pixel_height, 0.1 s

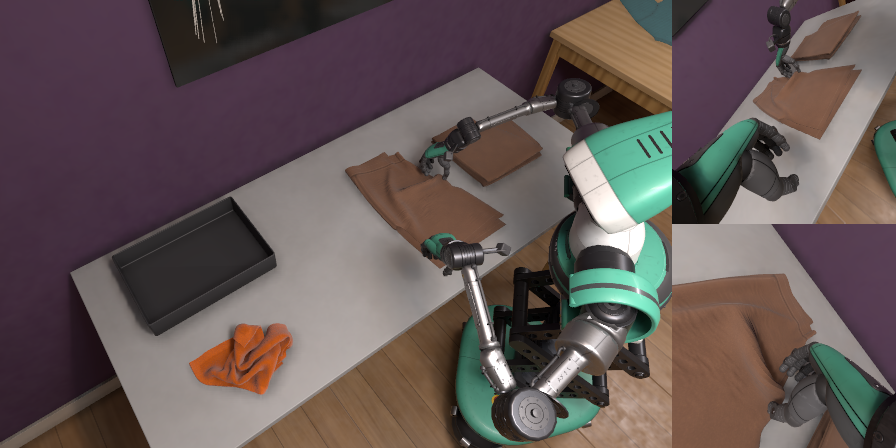R 326 1237 1129, 16 98 -12, -82 20 54, 48, tips 15 16 125, 21 78 125, 4 79 125, -12 78 122, -27 80 109. L 272 1102 696, 0 100 0, 16 0 -99, 37, tips 15 -20 124, 21 -72 126, 4 -72 125, -12 -73 122, -27 -74 109. Base. Camera 1279, 0 80 60, 100 0 0

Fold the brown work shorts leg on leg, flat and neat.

R434169058501493503501t499499500i500501500m500500500r500502500l500501500 L445255173500508500492t500499500i500502500m500501500r500500500l500500500 B500500500
